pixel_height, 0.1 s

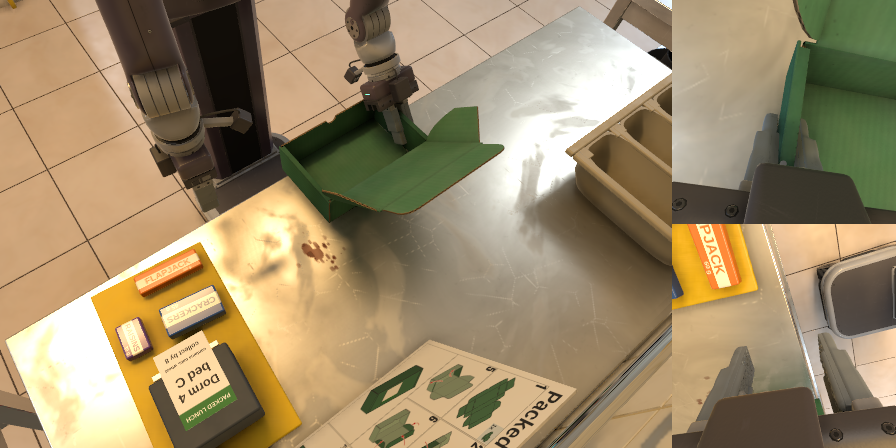R -197 657 421, 0 100 -1, -51 1 86, 60. L 161 730 599, 38 78 -50, -80 0 -61, 13. Base. Camera 776, 3 88 48, 100 -4 0

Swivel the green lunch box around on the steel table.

R200185120500500500500 L403133047500500500492 B510477501
